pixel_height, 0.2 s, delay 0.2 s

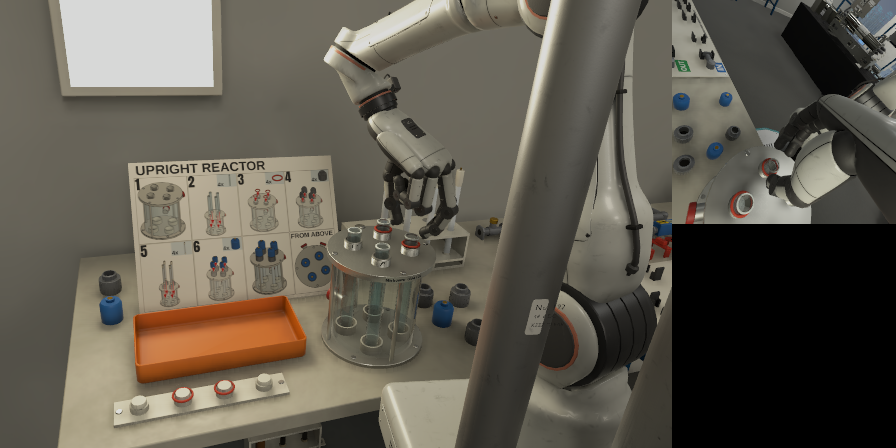R 162 390 874, 0 100 0, 82 0 -57, 41, tips 21 35 177, 34 97 178, 9 97 178, -14 57 93, -30 56 84. Base. Camera 642, 3 42 91, 100 -7 0

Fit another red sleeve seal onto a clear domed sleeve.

R410216258500499500502t500498500i500502500m500502500r500500500l500500500 B500500500
